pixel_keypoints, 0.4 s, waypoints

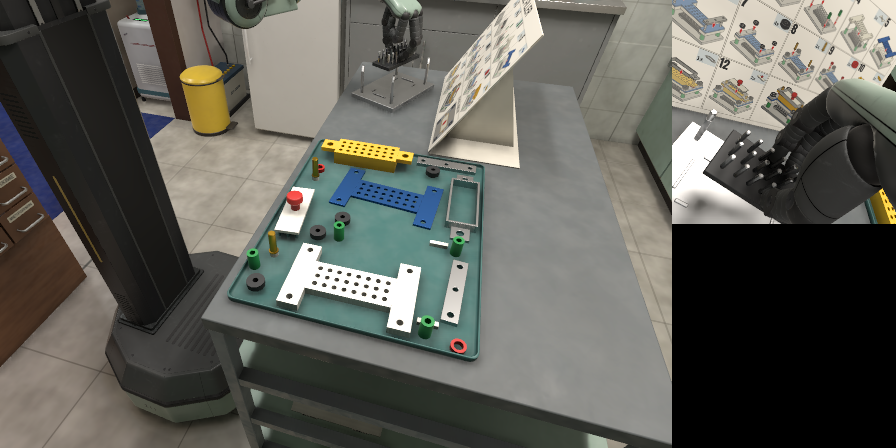R 157 -439 1027, -3 75 66, 73 47 -50, 26, tips 20 32 148, 30 78 150, 8 78 150, -14 52 67. Camera 1370, 1 -74 -68

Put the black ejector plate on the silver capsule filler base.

R564196548553266541563271549t501513497i499493498m500493498r500500500
